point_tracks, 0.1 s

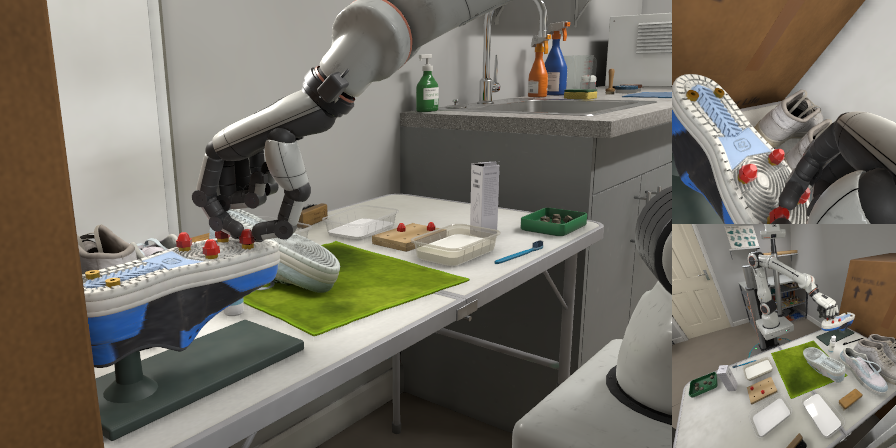R -108 19 810, -9 96 28, -96 -16 25, 1, tips 24 50 154, 26 82 157, 9 63 94, -14 59 84, -31 58 76. Base. Camera 1072, -3 -97 -24
0: (252.2, 142.3, 0.777)
1: (255.2, 240.2, 0.808)
2: (239.1, 237.3, 0.813)
3: (0.024, 0.050, 0.154)
4: (0.026, 0.082, 0.157)
5: (0.009, 0.063, 0.094)
6: (-0.014, 0.059, 0.084)
7: (-0.031, 0.058, 0.076)
base: (0.000, 0.000, 0.000)

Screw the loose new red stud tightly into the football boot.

0: (251.8, 143.9, 0.775)
1: (254.9, 241.7, 0.807)
2: (240.9, 238.5, 0.814)
3: (0.026, 0.057, 0.152)
4: (0.027, 0.074, 0.154)
5: (0.009, 0.064, 0.092)
6: (-0.014, 0.060, 0.082)
7: (-0.030, 0.058, 0.075)
